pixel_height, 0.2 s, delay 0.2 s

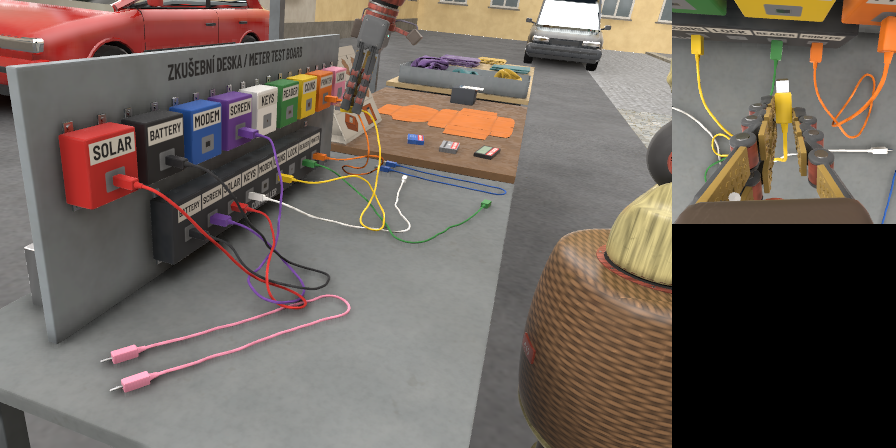R 57 210 1167, -21 98 5, 24 0 97, 15. Base. Camera 435, 3 39 92, 100 -8 0

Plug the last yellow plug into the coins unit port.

R331099223500512501496 B500500500
